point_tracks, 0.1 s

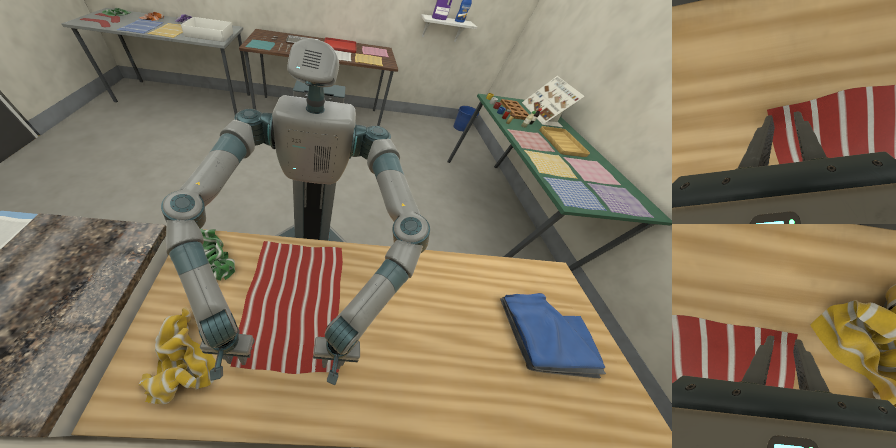R -316 432 791, -11 69 72, -99 -12 -4, 34. L -15 458 813, -12 69 72, -99 -12 -5, 34. Base. Camera 1752, 11 -63 -77
0: (228.7, 345.8, 0.705)
1: (244.5, 359.1, 0.792)
2: (227.5, 357.5, 0.790)
10: (334.8, 350.9, 0.727)
11: (322.4, 361.7, 0.812)
12: (338.8, 363.2, 0.814)
base: (0.000, 0.000, 0.000)

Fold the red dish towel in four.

0: (230.5, 346.9, 0.718)
1: (245.9, 359.9, 0.804)
2: (229.2, 358.4, 0.802)
10: (333.7, 352.4, 0.739)
11: (322.0, 363.1, 0.823)
12: (338.2, 364.6, 0.825)
